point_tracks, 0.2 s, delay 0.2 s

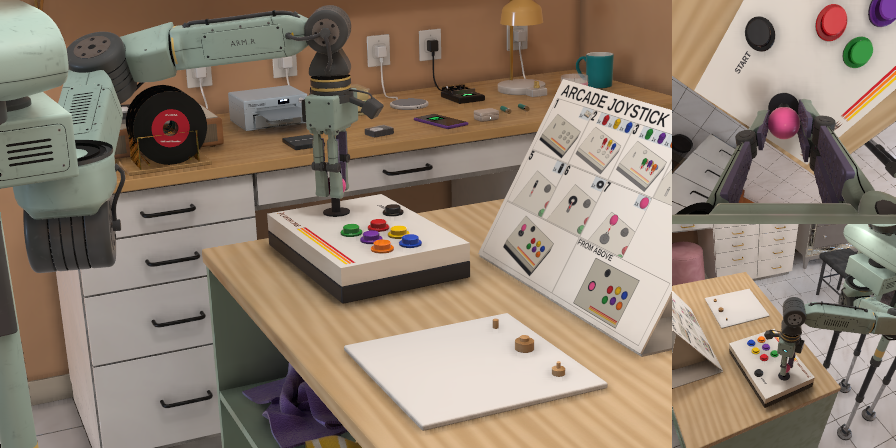R 0 -67 1804, 5 95 30, -46 29 -84, 32. Base. Camera 602, -5 -95 -31
0: (331.1, 108.2, 1.768)
1: (342.0, 177.2, 1.826)
2: (327.2, 185.6, 1.783)
base: (0.000, 0.000, 0.000)

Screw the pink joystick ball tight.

0: (331.2, 108.2, 1.768)
1: (339.4, 180.1, 1.811)
2: (330.0, 182.6, 1.798)
